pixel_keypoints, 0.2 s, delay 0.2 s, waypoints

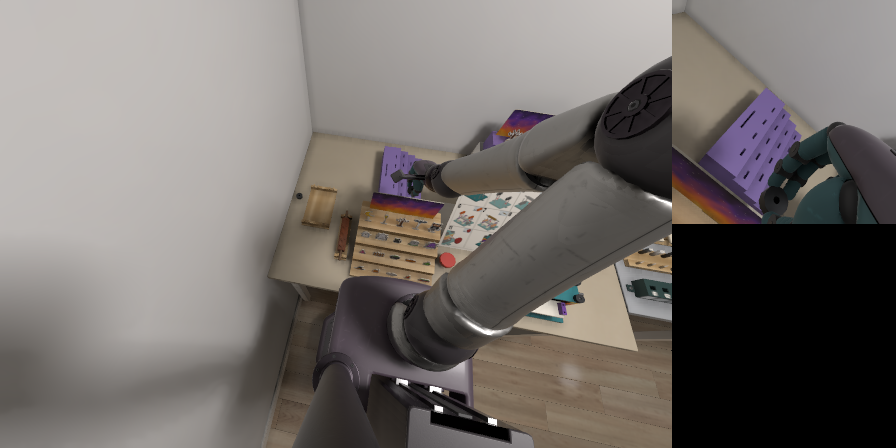R 230 -107 749, 0 43 90, 8 -90 42, 18, tips 15 28 125, 24 62 126, 6 60 125, -10 43 56, -22 42 51. Base. Camera 880, 0 -43 -90

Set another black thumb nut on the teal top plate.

R633447459612485469613476460t502509498i499494498m500498499r500499500l501499501 B500499500
